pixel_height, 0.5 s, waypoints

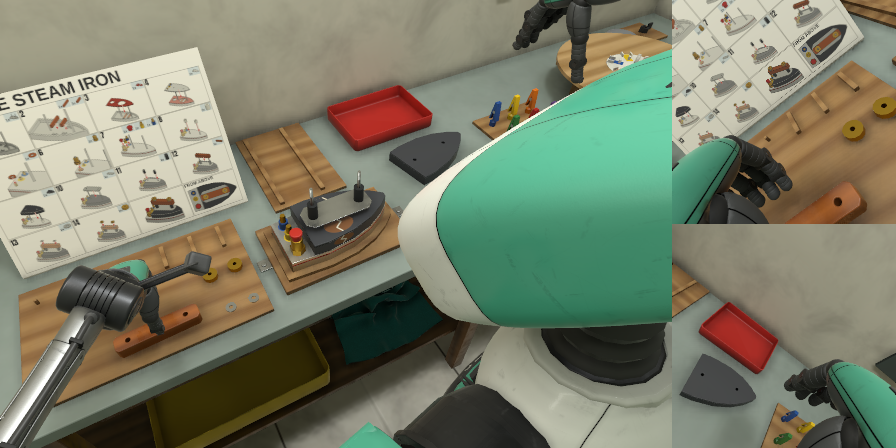R 319 351 650, 0 100 0, -45 0 89, 96, tips 15 -12 123, 21 106 124, 4 106 125, -13 107 122, -28 104 102. L -285 588 352, 0 100 0, 46 0 -89, 44, tips 15 -17 124, 21 -77 126, 4 -76 125, -13 -76 121, -28 -78 109. Base. Camera 655, -1 75 67, 100 2 0

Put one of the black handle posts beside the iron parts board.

R547056303 L201256125500500500493t500494499i500504499m500502499r500501500l500501500
